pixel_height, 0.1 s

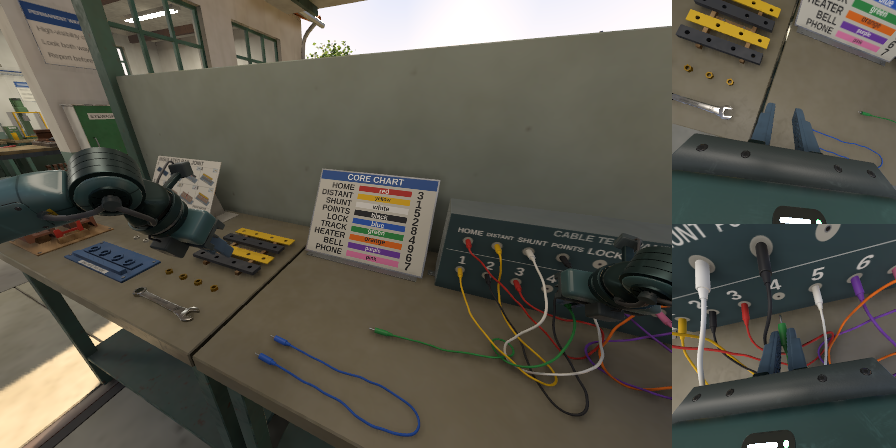R 480 352 370, 26 76 59, 92 -1 -40, 10. L -225 239 387, 18 79 58, 95 0 -30, 26. Base. Camera 465, 0 43 90, 100 0 0

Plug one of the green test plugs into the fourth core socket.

R566295115500500500490 L218248226
